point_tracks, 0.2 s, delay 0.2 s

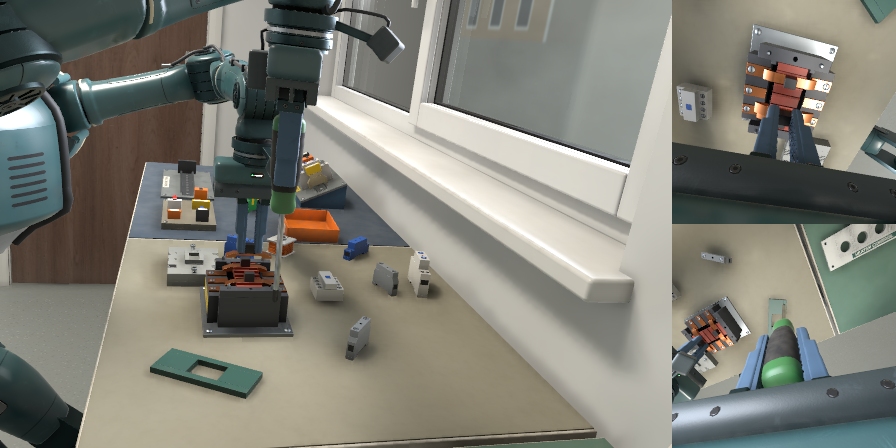R -50 -55 602, -12 95 30, 2 30 -95, 29. L -124 28 856, -12 95 29, -96 -4 -26, 13. Base. Camera 402, 12 -95 -29
0: (297.6, 46.1, 0.566)
1: (287.1, 163.7, 0.625)
2: (284.1, 174.1, 0.579)
10: (255.0, 160.9, 0.821)
11: (237.2, 242.2, 0.852)
12: (260.0, 242.8, 0.860)
base: (0.000, 0.000, 0.000)

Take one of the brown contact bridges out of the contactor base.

0: (297.4, 45.5, 0.566)
1: (286.1, 166.1, 0.611)
2: (284.8, 170.4, 0.592)
10: (267.0, 137.0, 0.880)
11: (251.3, 213.8, 0.912)
12: (269.9, 214.6, 0.919)
